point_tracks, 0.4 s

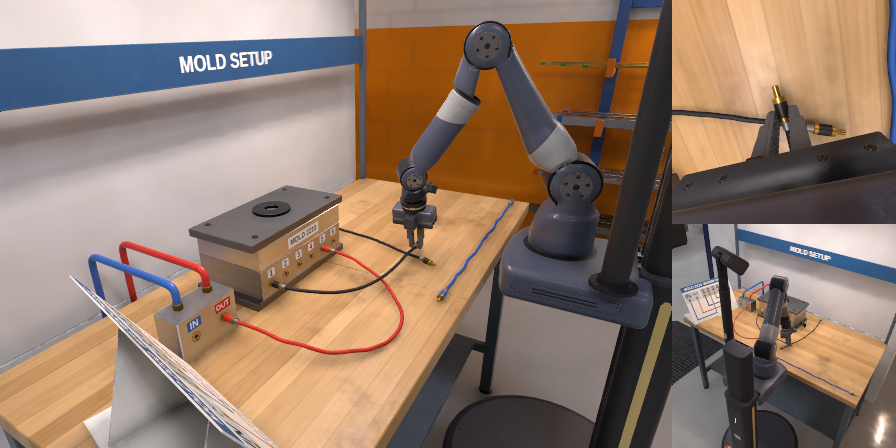R 226 54 1271, 15 82 56, 88 15 -45, 15. Base. Camera 588, -3 -92 -39
0: (412.9, 206.5, 1.204)
1: (409.3, 241.1, 1.279)
2: (421.1, 243.1, 1.263)
base: (0.000, 0.000, 0.000)

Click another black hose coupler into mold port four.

0: (412.3, 201.5, 1.197)
1: (409.3, 237.4, 1.267)
2: (416.3, 238.5, 1.259)
